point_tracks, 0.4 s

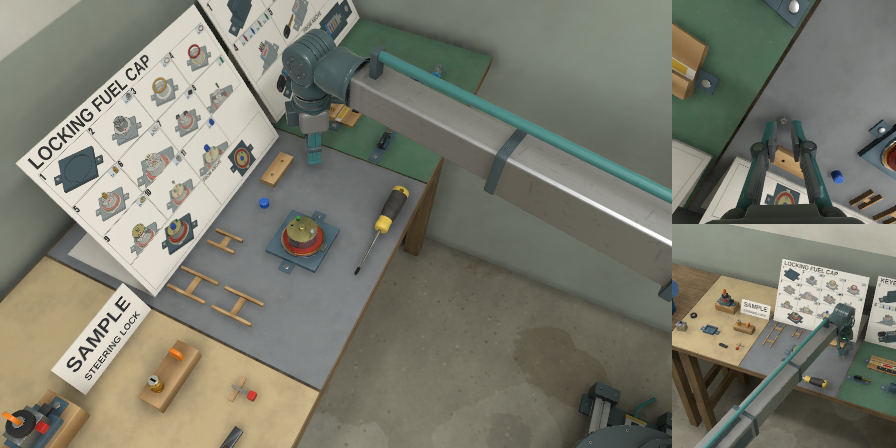R -45 -143 1081, -1 57 82, 20 80 -56, 18. Base. Camera 828, 1 -58 -81
0: (310.7, 105.5, 0.983)
1: (310.6, 144.0, 1.092)
2: (313.9, 158.0, 1.071)
base: (0.000, 0.000, 0.000)

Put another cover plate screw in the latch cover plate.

0: (311.3, 110.1, 0.991)
1: (311.7, 151.0, 1.095)
2: (313.4, 158.3, 1.084)
